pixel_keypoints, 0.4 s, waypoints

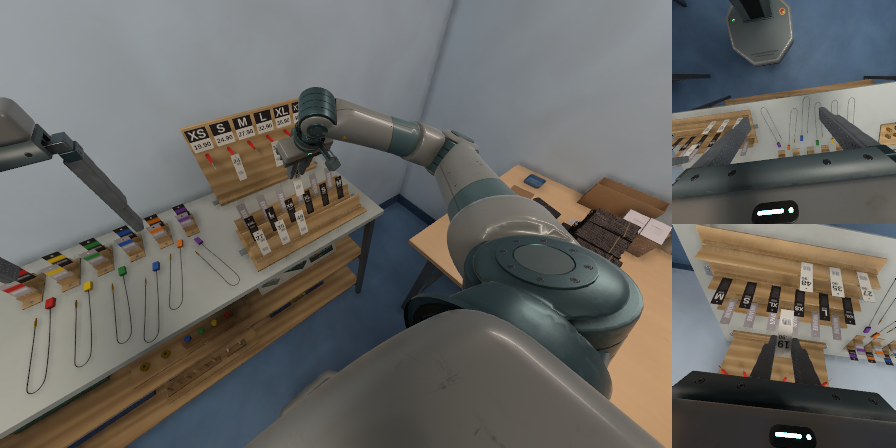R -120 -155 669, -32 22 92, -81 44 -39, 27. L -355 27 304, 0 66 75, -80 45 -39, 128. Base. Camera 620, 0 -66 -75

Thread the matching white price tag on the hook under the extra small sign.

R423402488426421487414428493 L137417501164571501302492500 B500500500
